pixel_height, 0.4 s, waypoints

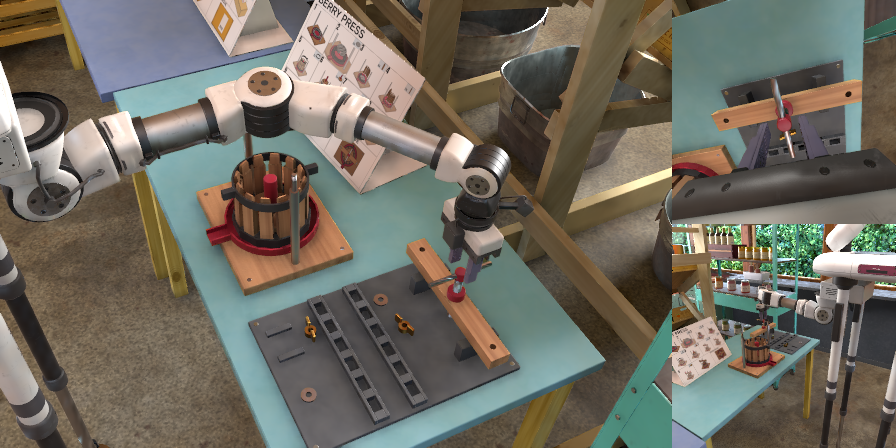R 247 986 836, 0 100 0, 43 0 -90, 40. Base. Camera 1135, 2 73 69, 100 -3 0

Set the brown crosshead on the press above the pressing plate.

R460274122500500498500 B499500500
